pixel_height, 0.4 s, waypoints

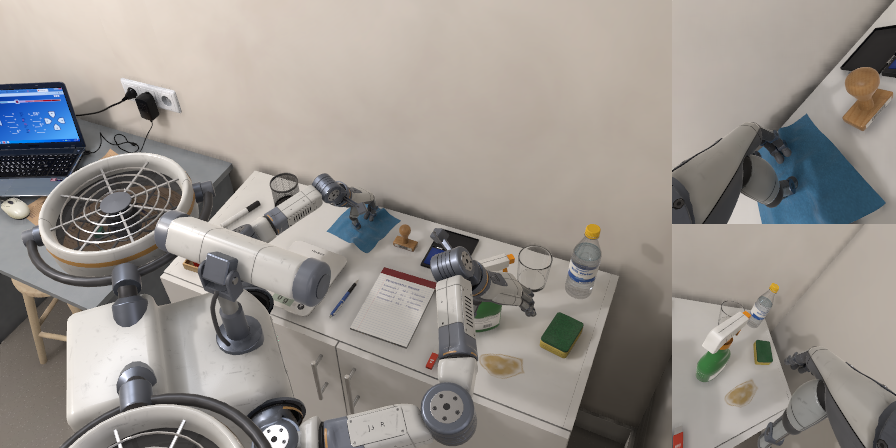R 214 1070 806, 0 100 0, 96 0 29, 96, tips 15 -12 123, 21 106 124, 4 106 125, -13 107 122, -28 104 102. L -50 1288 1310, 0 100 2, -69 1 -73, 28, tips 15 -26 124, 24 -70 125, 6 -67 125, -10 -40 66, -21 -39 59. Camera 1303, -7 70 71, 100 10 0

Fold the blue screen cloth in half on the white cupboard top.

R494310232 L362217028500500500515t500509501i500496501m500493500r500500500l500500500
